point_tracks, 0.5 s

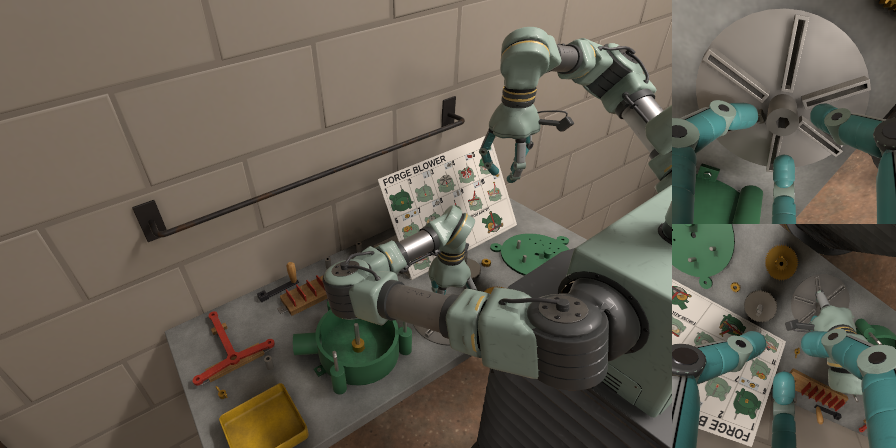R 363 -113 919, 10 80 59, -84 39 -39, 31, tips 0 -24 147, 20 12 147, -20 12 147. L 276 196 1077, 10 80 59, 99 -3 -12, 46, tips 0 31 146, 27 -15 146, -26 -15 146. Base. Camera 876, -10 -80 -59
0: (514.4, 115.9, 0.848)
1: (514.4, 165.4, 0.929)
2: (497.8, 173.7, 0.909)
3: (0.000, -0.024, 0.147)
4: (0.020, 0.012, 0.147)
5: (-0.020, 0.012, 0.147)
10: (448.8, 266.1, 1.006)
11: (459.5, 301.8, 1.073)
12: (432.5, 302.2, 1.081)
13: (0.000, 0.031, 0.146)
14: (0.027, -0.015, 0.146)
15: (-0.026, -0.015, 0.146)
base: (0.000, 0.000, 0.000)

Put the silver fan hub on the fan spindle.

0: (514.4, 115.9, 0.848)
1: (514.5, 165.4, 0.929)
2: (497.7, 173.7, 0.909)
3: (0.000, -0.024, 0.146)
4: (0.021, 0.012, 0.147)
5: (-0.021, 0.012, 0.147)
10: (448.0, 266.5, 1.006)
11: (458.7, 302.2, 1.073)
12: (431.7, 302.6, 1.081)
13: (0.000, 0.030, 0.146)
